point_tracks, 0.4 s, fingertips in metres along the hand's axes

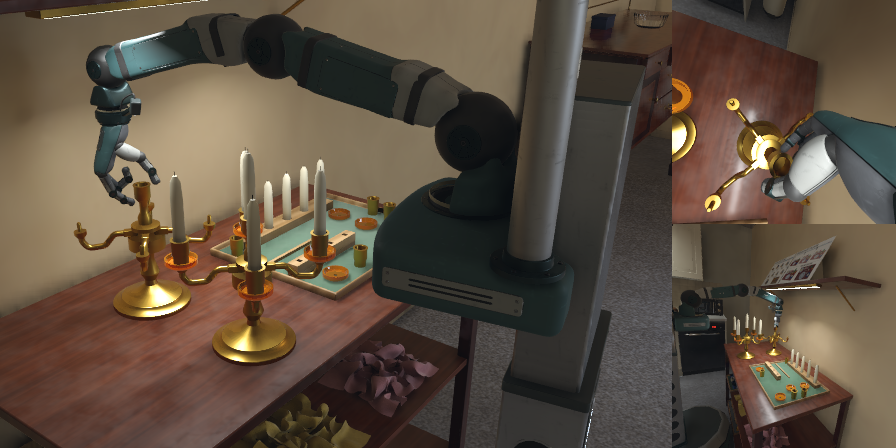R -374 -66 1385, 55 65 53, -75 66 -4, 29, tips 16 16 124, 15 77 125, 7 43 74. Base. Camera 1503, 2 -92 -40
0: (94.8, 144.0, 1.322)
1: (149.8, 179.9, 1.386)
2: (130.2, 196.9, 1.385)
3 thumb: (0.016, 0.016, 0.124)
4 index: (0.015, 0.077, 0.125)
5 middle: (0.007, 0.043, 0.074)
base: (0.000, 0.000, 0.000)

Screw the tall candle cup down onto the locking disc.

0: (113.0, 151.4, 1.283)
1: (145.9, 177.8, 1.395)
2: (135.6, 199.3, 1.373)
5 middle: (0.007, 0.043, 0.073)
